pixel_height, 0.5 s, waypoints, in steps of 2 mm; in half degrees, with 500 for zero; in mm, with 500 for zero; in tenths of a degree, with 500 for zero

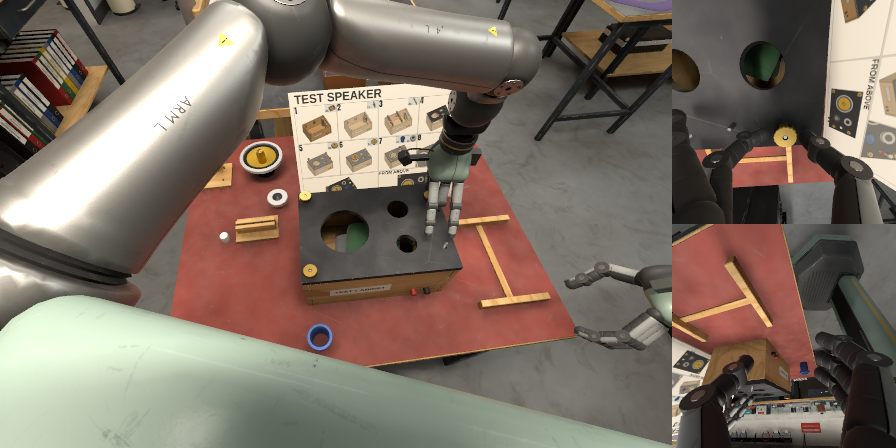R 428 509 147, -57 82 7, -12 1 -99, 70, tips 0 -45 145, 23 44 147, 0 43 147, -23 43 147. L 207 510 395, -1 100 1, 3 -1 100, 34, tips 0 26 145, 23 -102 129, 0 -25 147, -23 -102 130. Base. Camera 1472, 0 85 53, 100 0 0

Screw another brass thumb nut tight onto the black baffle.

R583307482500500500501t500500500i500500500m500500500r500501500 L430194481501402499501t500500500i500501501m500500500r500501501 B500500500
